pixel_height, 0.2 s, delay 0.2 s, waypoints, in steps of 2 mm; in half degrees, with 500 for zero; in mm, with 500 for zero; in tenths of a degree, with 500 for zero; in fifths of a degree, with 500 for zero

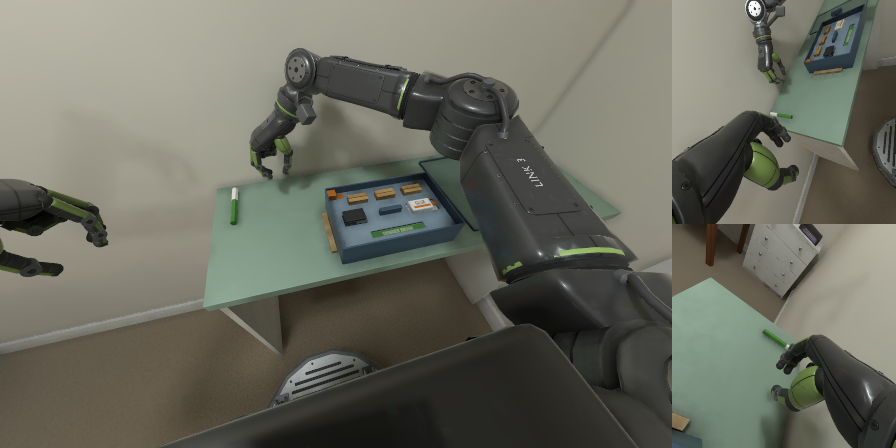R -144 354 443, 4 100 1, -98 4 -21, 24, tips 15 27 124, 23 67 125, 7 66 125, -10 40 66, -22 39 60. L -353 261 157, 2 100 0, -47 1 -88, 37, tips 15 -21 124, 24 -73 125, 6 -73 125, -10 -40 66, -22 -39 60. Base. Head -15 52. Camera 1263, 0 79 62, 100 0 0

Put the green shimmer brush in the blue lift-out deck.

R276170455500500500499t500500500i500499500m500500500r500500500l501500500 L072251501500500500499t500500500i500500500m500500500r500500500l500500500 B496589508
